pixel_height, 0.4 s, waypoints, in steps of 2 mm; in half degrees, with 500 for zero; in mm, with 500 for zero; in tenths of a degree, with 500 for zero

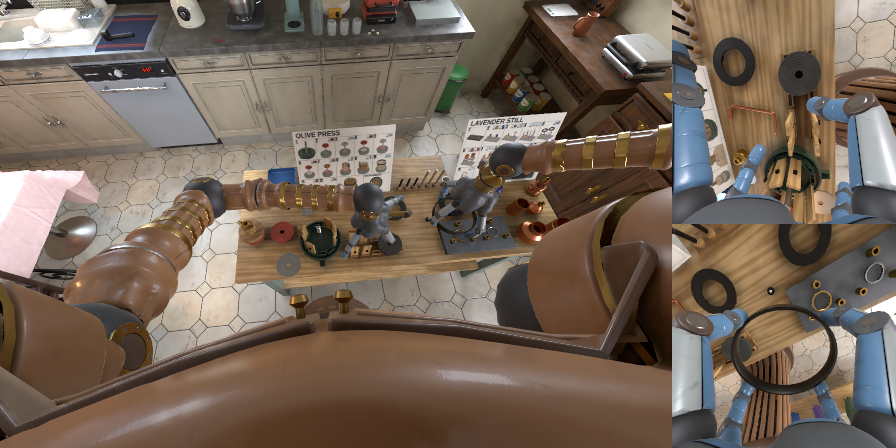R 415 721 371, 0 100 0, 37 0 -93, 140, tips 0 -79 180, 79 0 179, 0 80 179, -80 0 179. L 134 772 345, 20 97 16, 69 -2 -73, 94, tips 0 57 179, 144 0 160, 0 -57 179, -146 0 157. Base. Camera 1743, 0 91 42, 100 0 0

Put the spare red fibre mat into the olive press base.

R454213511500500500485t499518499i467503496m498463496r538505495 L336215514493493506501t500501500i503500497m501500500r499500500 B500500500
